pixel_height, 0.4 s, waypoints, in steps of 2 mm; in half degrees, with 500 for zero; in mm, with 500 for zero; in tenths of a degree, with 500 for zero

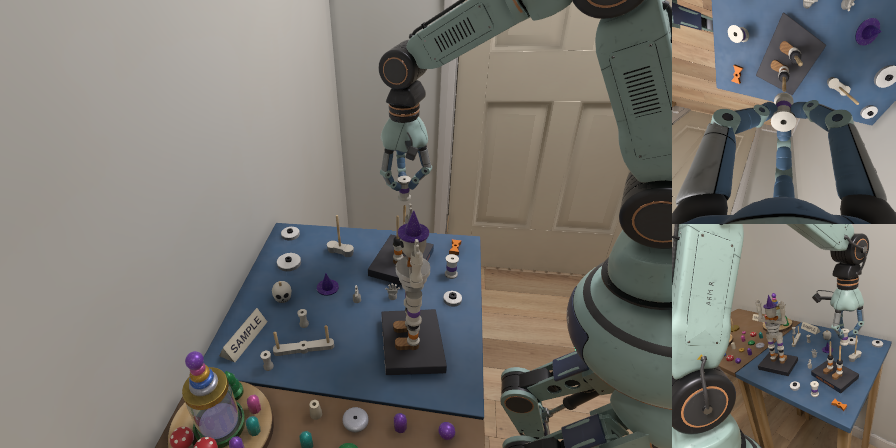R 100 544 886, 0 100 0, -89 0 46, 17, tips 0 -17 146, 15 9 146, -13 8 146. Base. Camera 1549, -5 59 81, 100 8 0

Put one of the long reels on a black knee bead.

R403189496500500500485t500503499i495498498m505496497 B500500500
